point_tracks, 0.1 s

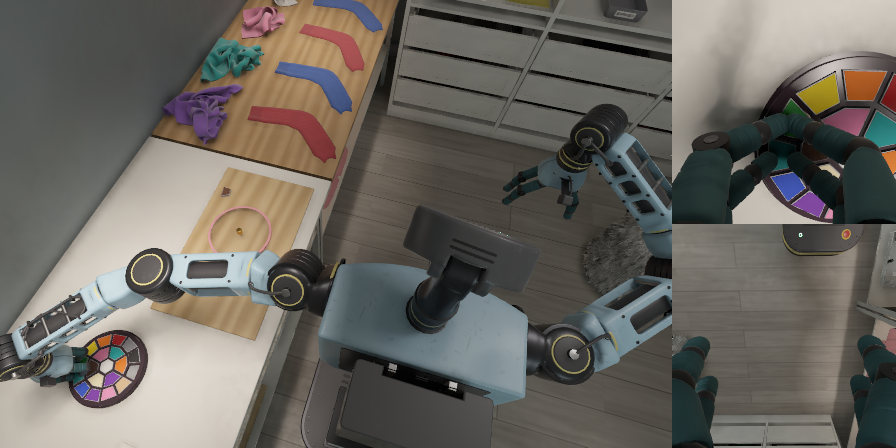R 450 -52 852, -2 51 86, -96 -25 12, 112, tips 19 -66 131, 19 66 131, -19 66 131, -19 -66 131. L -625 343 916, -5 43 90, 93 -30 20, 0, tips 19 8 128, 19 -3 127, -19 -13 130, -19 11 130. Base. Camera 1791, 2 -50 -86
0: (566.1, 165.2, 0.748)
1: (567.6, 206.7, 0.844)
2: (506.9, 192.4, 0.860)
3: (0.019, -0.066, 0.131)
4: (0.019, 0.066, 0.131)
5: (-0.019, 0.066, 0.131)
6: (-0.019, -0.066, 0.131)
10: (42.0, 361.3, 0.808)
11: (78.6, 364.8, 0.918)
12: (69.7, 367.9, 0.914)
13: (0.019, 0.008, 0.128)
14: (0.019, -0.003, 0.127)
15: (-0.019, -0.013, 0.130)
16: (-0.019, 0.011, 0.130)
base: (0.000, 0.000, 0.000)

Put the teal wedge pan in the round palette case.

0: (566.3, 165.3, 0.748)
1: (567.7, 206.8, 0.844)
2: (507.0, 192.5, 0.860)
10: (39.5, 360.8, 0.800)
11: (83.2, 362.0, 0.914)
12: (60.9, 369.8, 0.904)
13: (0.019, 0.024, 0.131)
14: (0.019, -0.023, 0.131)
15: (-0.019, -0.025, 0.132)
16: (-0.019, 0.025, 0.132)
